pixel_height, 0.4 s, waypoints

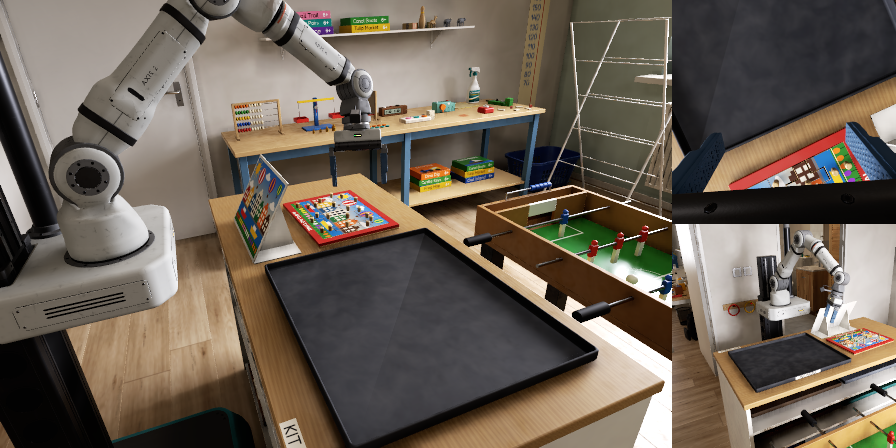R 40 342 974, 1 95 -31, -100 0 -3, 109. Base. Camera 536, -2 42 91, 100 5 0

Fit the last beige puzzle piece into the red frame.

done
